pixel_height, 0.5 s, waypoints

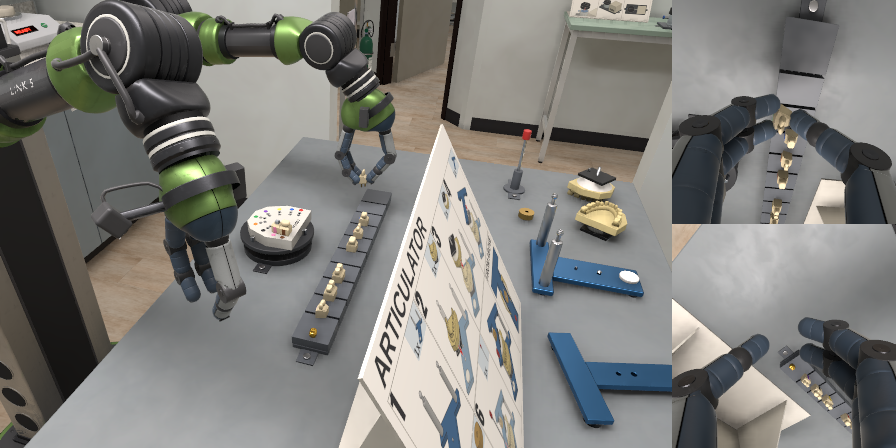R -119 336 384, -1 100 0, -62 -1 78, 23, tips 0 -21 146, 12 20 147, -12 20 146. L 59 412 800, -1 100 -4, 97 0 -24, 8, tips 0 13 145, 12 -12 147, -12 -13 146. Base. Camera 500, 1 54 84, 100 -2 0

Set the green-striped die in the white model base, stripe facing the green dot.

R210293164t500500500i500500500m500500500 L281178116500501501492t500495498i500506498m500504499 B500500500
